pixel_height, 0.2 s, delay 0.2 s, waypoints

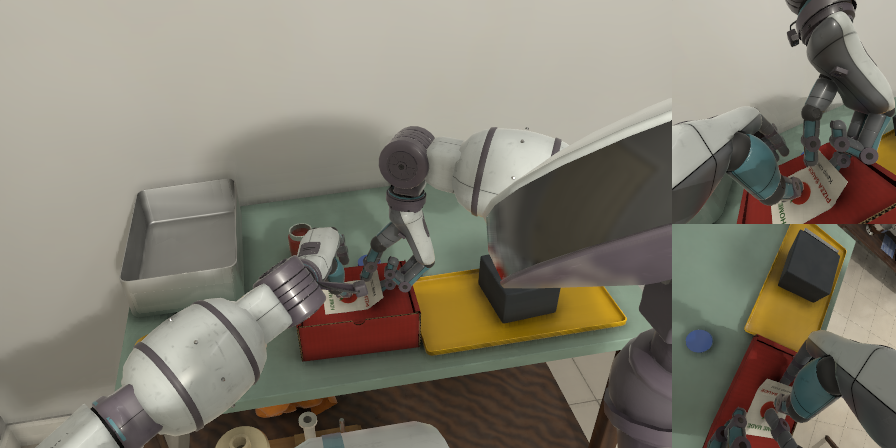R 20 761 850, -67 74 -7, 74 66 -14, 3, tips 21 42 153, 23 77 156, 8 54 93. L -46 762 870, 22 88 42, 4 42 -91, 41, tips 30 -26 154, 30 -88 154, 6 -88 155. Base. Camera 883, -4 60 80, 100 7 0

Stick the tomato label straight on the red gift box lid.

R382274128500499500499t500501500i500497499m500500500 L339276112500499501510t483509499i500501500 B500500500
